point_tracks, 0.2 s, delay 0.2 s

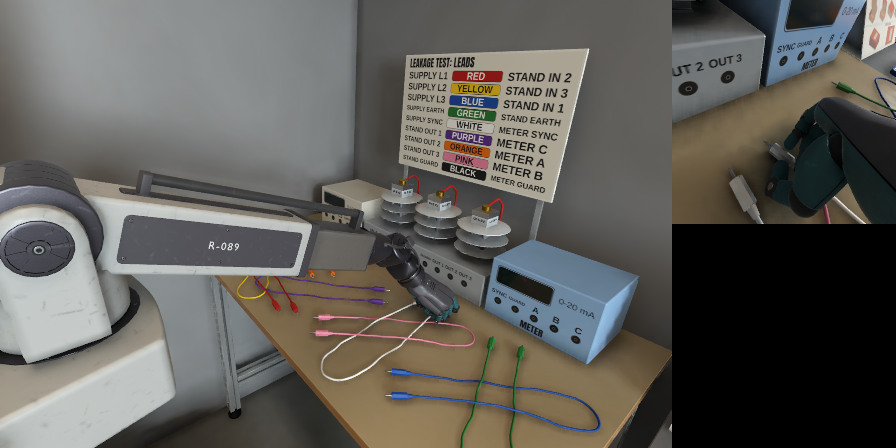R 247 218 926, 10 72 69, 89 24 -38, 3, tips 18 32 104, 18 64 105, 6 36 87, -8 32 78, -18 32 70. Base. Camera 557, 1 -92 -38
0: (438.2, 281.3, 0.843)
1: (429.4, 309.0, 0.930)
2: (438.5, 312.1, 0.922)
3: (0.018, 0.032, 0.104)
4: (0.018, 0.064, 0.105)
5: (0.006, 0.036, 0.087)
6: (-0.008, 0.032, 0.078)
7: (-0.018, 0.032, 0.070)
base: (0.000, 0.000, 0.000)

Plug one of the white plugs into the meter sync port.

0: (437.6, 283.7, 0.845)
1: (428.9, 311.2, 0.933)
2: (438.1, 314.2, 0.924)
3: (0.017, 0.032, 0.104)
5: (0.006, 0.037, 0.086)
6: (-0.009, 0.031, 0.077)
